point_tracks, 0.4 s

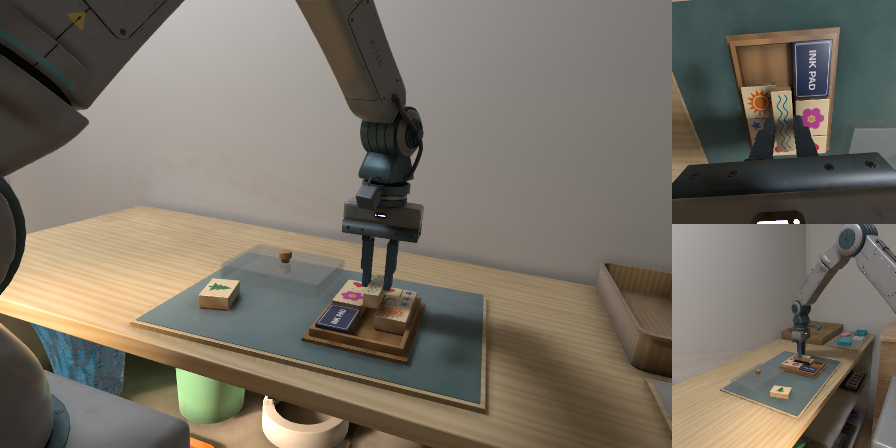R 63 85 710, -6 96 27, -96 -13 26, 22. Base. Camera 341, 7 -96 -26
0: (383.5, 202.0, 0.678)
1: (389.9, 280.9, 0.704)
2: (363.0, 276.3, 0.715)
base: (0.000, 0.000, 0.000)

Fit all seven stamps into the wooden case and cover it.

0: (380.1, 202.4, 0.678)
1: (379.0, 280.2, 0.707)
2: (366.2, 277.9, 0.712)
